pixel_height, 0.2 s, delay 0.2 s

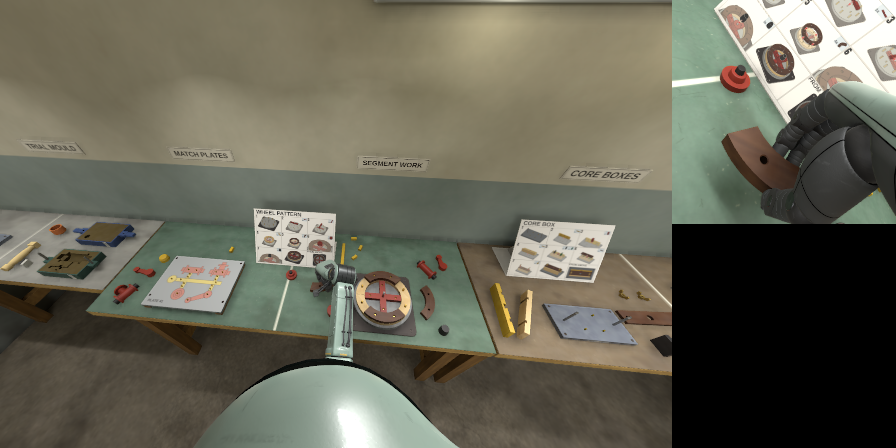R -46 868 500, 0 100 0, -43 0 90, 31, tips 19 30 148, 31 80 150, 9 80 149, -14 51 67. Base. Head -9 45. Camera 955, 0 71 71, 100 0 0

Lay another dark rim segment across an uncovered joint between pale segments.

R327281108500535499485t504539485i498480494m498480492r500500500 B500500500
